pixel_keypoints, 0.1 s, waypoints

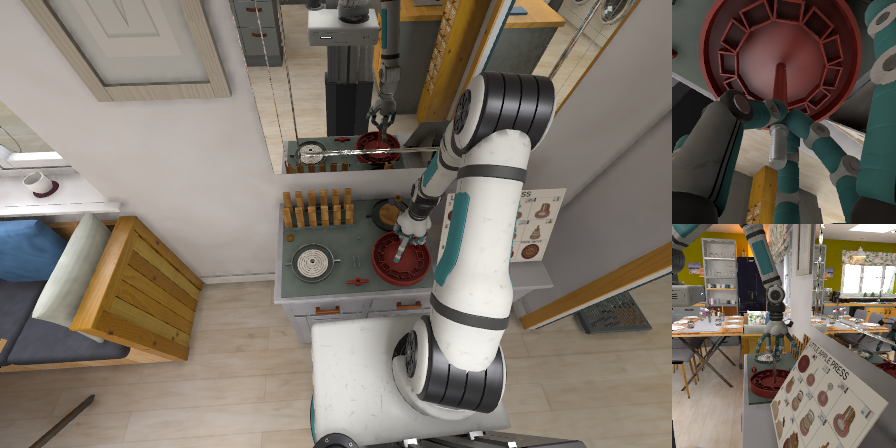R 250 51 991, 0 55 84, 98 17 -11, 6, tips 0 -10 144, 89 -29 145, 7 5 144, -4 14 145, -89 -29 145. Base. Camera 1017, 0 -55 -83

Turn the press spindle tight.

R579492497568520498573523496t501515490i500500500m488498494r501478488l500500500 B500500500
